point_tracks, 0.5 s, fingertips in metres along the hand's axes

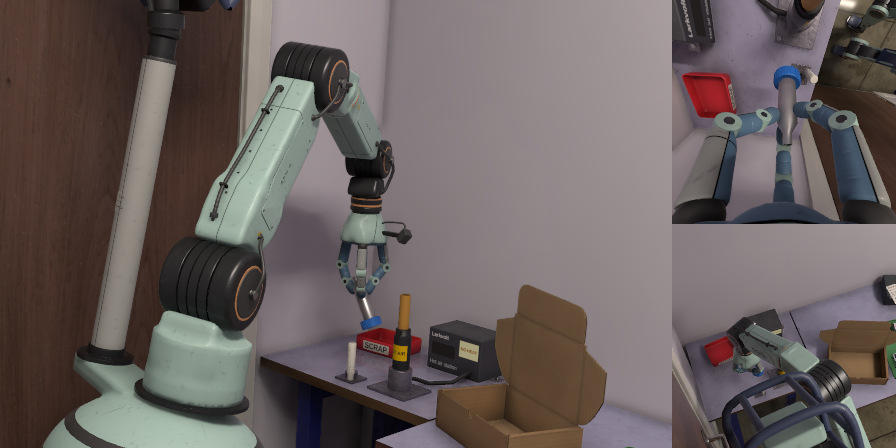R 48 123 1978, -5 98 17, -91 2 -42, 19, tips 0 -14 145, 20 9 147, -15 8 146. Base. Camera 633, 6 -98 -17
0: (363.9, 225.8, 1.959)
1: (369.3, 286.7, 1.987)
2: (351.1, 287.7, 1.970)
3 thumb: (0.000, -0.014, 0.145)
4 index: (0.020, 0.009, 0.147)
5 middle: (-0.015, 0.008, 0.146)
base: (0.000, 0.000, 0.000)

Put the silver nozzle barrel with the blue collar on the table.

0: (332.8, 262.9, 2.029)
1: (335.6, 321.8, 2.052)
2: (323.6, 321.6, 2.048)
3 thumb: (0.000, -0.006, 0.141)
4 index: (0.004, 0.003, 0.140)
5 middle: (-0.003, -0.001, 0.140)
